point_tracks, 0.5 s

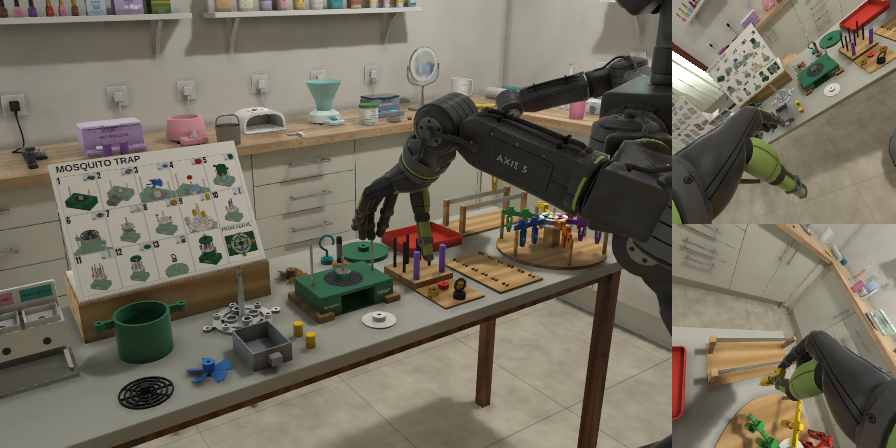R 465 -167 1795, 2 94 33, 15 -33 93, 2, tips 15 35 124, 16 57 126, 7 45 63, -10 43 56, -22 42 51. L 98 26 930, 3 94 33, 56 26 -78, 96, tips 15 12 123, 21 -106 124, 4 -106 125, -13 -107 122, -28 -104 102. Base. Camera 646, -2 -94 -33
0: (497.1, 124.8, 1.756)
1: (494.8, 166.7, 1.785)
2: (494.1, 164.9, 1.806)
3: (0.015, 0.035, 0.124)
4: (0.016, 0.057, 0.126)
5: (0.007, 0.045, 0.063)
6: (-0.010, 0.043, 0.056)
7: (-0.022, 0.042, 0.051)
10: (400.6, 163.0, 0.890)
11: (426.1, 251.8, 0.885)
12: (376.4, 230.1, 0.976)
13: (0.015, 0.012, 0.123)
14: (0.021, -0.106, 0.124)
15: (0.004, -0.106, 0.125)
16: (-0.013, -0.107, 0.122)
17: (-0.028, -0.104, 0.102)
base: (0.000, 0.000, 0.000)

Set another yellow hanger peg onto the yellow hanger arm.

0: (532.8, 126.5, 1.743)
1: (526.8, 168.1, 1.779)
2: (532.9, 167.4, 1.785)
3: (0.016, 0.045, 0.121)
4: (0.018, 0.045, 0.121)
5: (0.007, 0.045, 0.062)
6: (-0.010, 0.044, 0.056)
7: (-0.022, 0.042, 0.050)
10: (400.4, 163.3, 0.890)
11: (425.9, 252.2, 0.885)
12: (376.2, 230.5, 0.976)
